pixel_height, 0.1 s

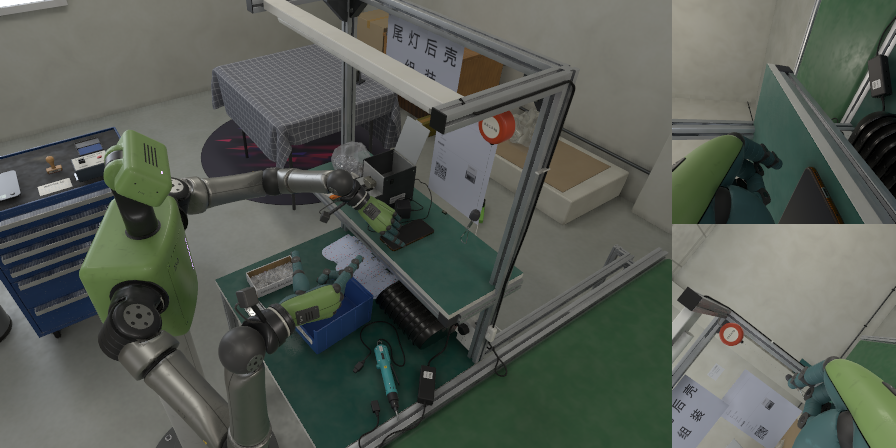R -18 621 626, 15 -3 99, 99 -5 -15, 72, tips 15 -12 123, 16 105 124, 6 44 74, -10 40 66, -21 39 59. L 157 944 1055, 53 78 33, -53 0 85, 63, tips 15 6 124, 16 -99 126, 6 -44 75, -10 -40 67, -22 -39 60. Camera 1329, 0 65 76, 100 0 0

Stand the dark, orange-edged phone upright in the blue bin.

R326258708500500500501t500500500i500500500m500500501r500500499l499500501 L390238365500500500499t500500500i500500500m500500500r500500500l500500500
